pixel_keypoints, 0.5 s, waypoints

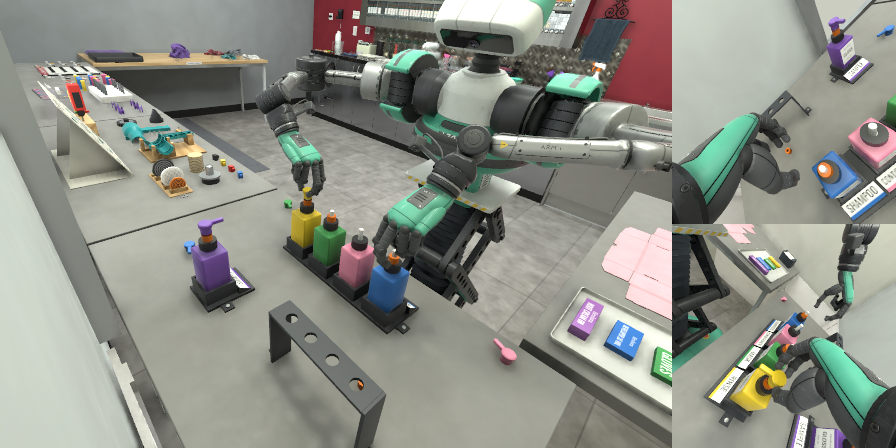R -71 -87 816, -7 86 50, 74 38 -55, 23, tips 15 28 124, 26 68 126, 4 64 125, -10 43 56, -22 42 51. L 110 54 599, -8 84 53, 84 -23 49, 44, tips 16 -17 124, 24 -76 126, 6 -76 125, -10 -40 66, -21 -39 60. Base. Camera 561, 8 -84 -53

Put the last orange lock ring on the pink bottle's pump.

R469347521461412536473427504t500486500i498512500m501516500r500497508l501499506 L557541439548608459540643428t500500500i500499500m500500500r500500500l500500500 B500500500
